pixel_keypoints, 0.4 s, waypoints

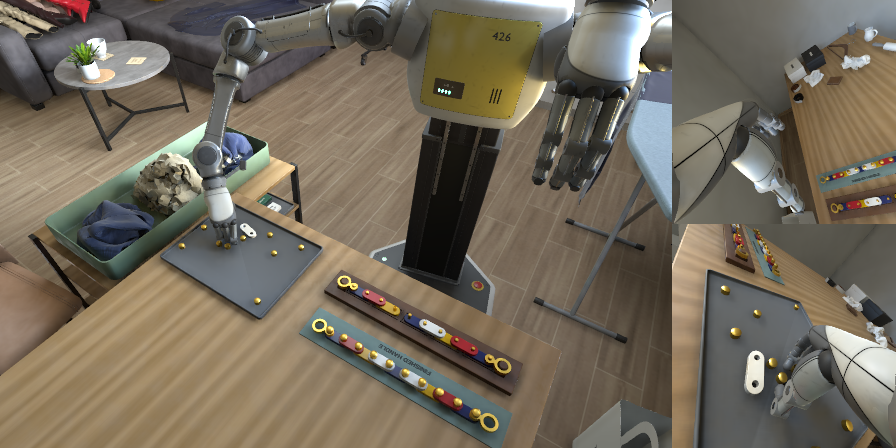R -291 35 1171, 1 71 70, 29 67 -68, 14, tips 16 29 122, 18 72 123, 7 47 80, -11 43 71. L 254 -94 488, 1 71 71, 37 -66 65, 104, tips 9 10 133, 25 -112 135, 6 -113 135, -11 -113 131. Base. Camera 863, -1 -71 -71

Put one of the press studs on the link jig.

R389472503396514500398523505t500501500i500499501m500500500r500500500 L756226500714342500711426500 B500500500
